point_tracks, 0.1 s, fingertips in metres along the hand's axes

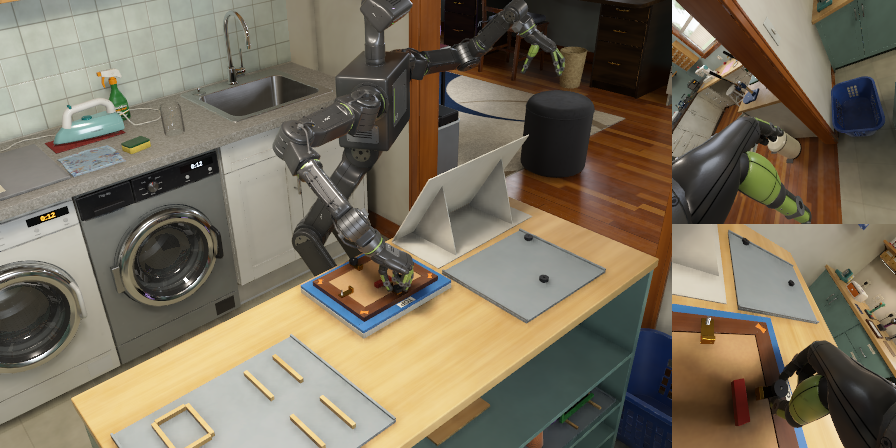R 157 160 1691, 5 86 50, 100 -2 -6, 12, tips 15 28 124, 16 66 126, 6 44 63, -10 41 56, -22 41 51. L 702 -522 2259, 6 86 50, -94 -12 32, 96, tips 15 12 123, 21 -106 124, 4 -106 125, -13 -107 122, -28 -104 102. Base. Camera 1061, -6 -86 -50
0: (396.4, 245.9, 1.631)
1: (390.2, 285.8, 1.692)
2: (402.8, 285.6, 1.690)
3 thumb: (0.015, 0.028, 0.124)
4 index: (0.016, 0.066, 0.126)
5 middle: (0.006, 0.044, 0.063)
6 ring: (-0.010, 0.041, 0.056)
7 little: (-0.022, 0.041, 0.051)
10: (544.2, 34.9, 2.199)
11: (523.1, 69.4, 2.278)
12: (558.4, 71.1, 2.241)
13 thumb: (0.015, 0.012, 0.123)
14 index: (0.021, -0.106, 0.124)
15 middle: (0.004, -0.106, 0.125)
16 ring: (-0.013, -0.107, 0.122)
17 little: (-0.028, -0.104, 0.102)
base: (0.000, 0.000, 0.000)

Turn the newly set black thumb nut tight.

0: (396.4, 246.0, 1.631)
1: (391.0, 287.6, 1.686)
2: (402.2, 284.0, 1.697)
3 thumb: (0.015, 0.027, 0.124)
4 index: (0.016, 0.066, 0.125)
6 ring: (-0.010, 0.042, 0.057)
7 little: (-0.021, 0.040, 0.052)
10: (544.3, 34.9, 2.198)
11: (523.1, 69.4, 2.277)
12: (558.4, 71.2, 2.240)
